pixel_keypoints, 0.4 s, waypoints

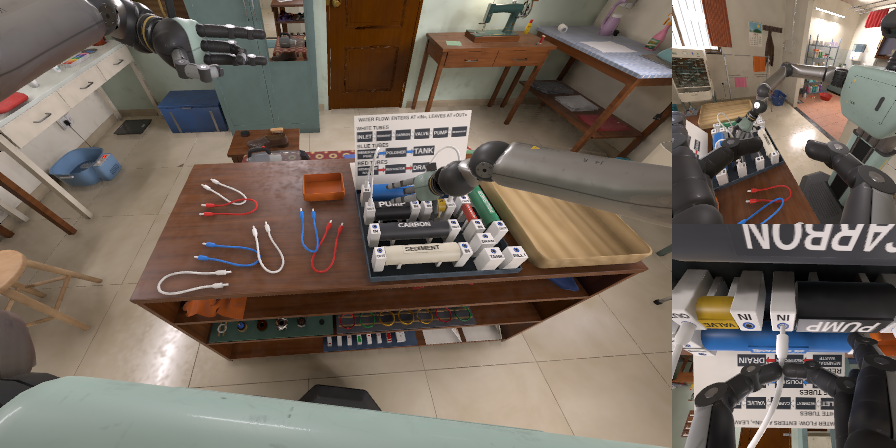R 251 -104 768, -5 -3 100, -99 15 -4, 0, tips 0 -11 130, 23 77 145, 0 6 131, -23 84 143. L -180 -275 434, 90 43 -12, -41 70 -58, 43, tips 0 31 129, 23 -102 129, 0 -29 131, -23 -102 129. Base. Head 6 50. Camera 1474, 0 -63 -77

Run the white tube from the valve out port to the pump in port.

R596447511582453509575454509t500511493i500500500m500484490r500504497 L341230500384275496409255503t500501500i500501501m500499500r500500500 B500500500
